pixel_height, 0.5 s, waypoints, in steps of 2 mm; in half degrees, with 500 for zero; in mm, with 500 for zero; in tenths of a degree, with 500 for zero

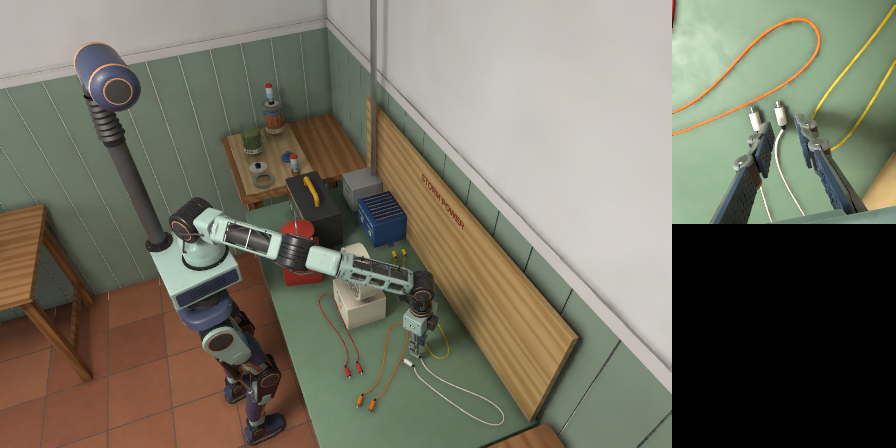R 187 1288 804, 2 100 -2, 60 0 80, 30. Base. Camera 2149, -4 69 73, 100 5 0

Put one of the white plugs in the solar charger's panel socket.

R414352407501497499500 B500500500
